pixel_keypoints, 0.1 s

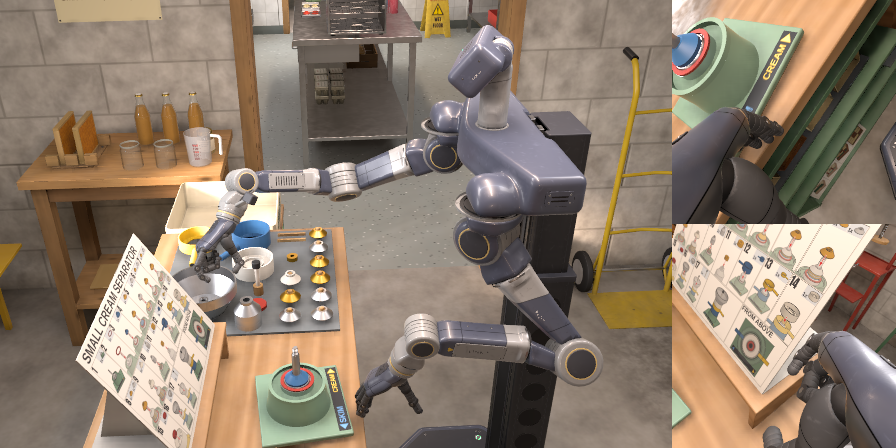R -271 127 1591, 23 97 12, -84 26 -47, 37, tips 15 11 112, 15 82 114, 6 44 74, -10 40 66, -21 39 59. L 121 396 1447, 25 87 43, 90 -5 -43, 96, tips 15 12 123, 21 -106 124, 4 -106 125, -13 -107 122, -28 -104 102. Base. Camera 1093, -2 -87 -49

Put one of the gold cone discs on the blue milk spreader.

R373506500t500500500i499500500m500500500r500500500l500500500 L542706500580773500530768500 B502505488
